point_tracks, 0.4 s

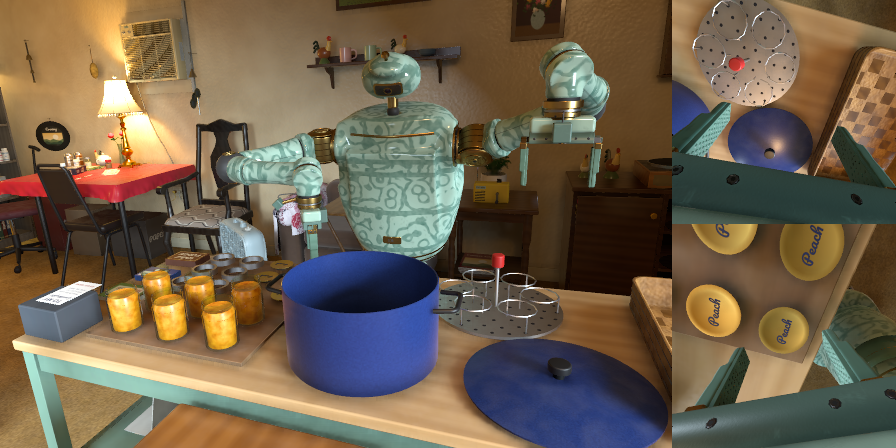R -64 70 1291, 5 96 28, -15 -27 95, 80. L 434 -87 923, 5 96 28, 93 6 -36, 110. Base. Camera 1282, -5 -96 -28
0: (308.5, 206.2, 1.257)
1: (313.5, 254.5, 1.243)
2: (309.8, 242.8, 1.338)
10: (560.8, 116.3, 0.889)
11: (593.0, 179.5, 0.899)
12: (520.2, 178.0, 0.947)
base: (0.000, 0.000, 0.000)

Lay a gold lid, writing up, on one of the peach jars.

0: (309.3, 208.4, 1.258)
1: (315.0, 256.7, 1.244)
2: (309.7, 244.9, 1.339)
10: (560.8, 116.3, 0.889)
11: (593.0, 179.5, 0.900)
12: (520.1, 178.0, 0.947)
